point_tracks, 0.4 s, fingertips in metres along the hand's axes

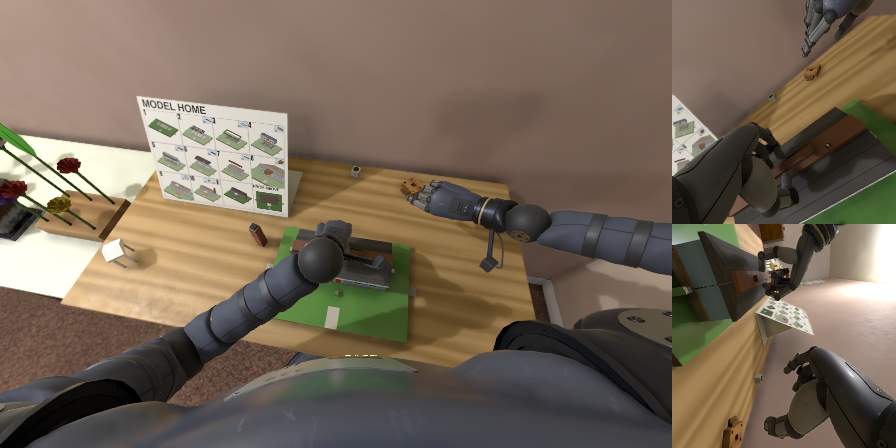R 226 -59 647, -14 -28 95, -96 -18 -20, 46, tips 14 5 124, 15 88 126, 6 43 74, -10 40 66, -21 39 60. L 13 66 625, 2 49 87, -18 86 -48, 12, tips 18 -27 106, 18 -63 107, 6 -44 65, -10 -41 58, -22 -41 52. Base. Camera 1479, 0 -51 -86
0: (451.4, 210.5, 0.533)
1: (435.5, 202.1, 0.653)
2: (412.4, 197.1, 0.640)
3 thumb: (0.014, 0.005, 0.124)
4 index: (0.015, 0.088, 0.126)
5 middle: (0.006, 0.043, 0.074)
6 ring: (-0.010, 0.040, 0.066)
7 little: (-0.021, 0.039, 0.060)
10: (340.4, 226.6, 0.521)
11: (339.2, 256.0, 0.618)
12: (341.5, 244.3, 0.633)
13 thumb: (0.018, -0.027, 0.106)
14 index: (0.018, -0.063, 0.107)
15 middle: (0.006, -0.044, 0.065)
16 ring: (-0.010, -0.041, 0.058)
17 little: (-0.022, -0.041, 0.052)
base: (0.000, 0.000, 0.000)

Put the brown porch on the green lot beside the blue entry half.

0: (451.4, 210.4, 0.533)
1: (435.5, 202.1, 0.653)
2: (412.4, 197.1, 0.640)
3 thumb: (0.015, 0.006, 0.124)
5 middle: (0.006, 0.043, 0.073)
10: (311.2, 211.8, 0.505)
11: (323.4, 244.3, 0.600)
12: (326.1, 232.9, 0.614)
13 thumb: (0.018, -0.029, 0.106)
14 index: (0.018, -0.065, 0.108)
15 middle: (0.006, -0.044, 0.074)
16 ring: (-0.010, -0.040, 0.066)
17 little: (-0.021, -0.039, 0.059)
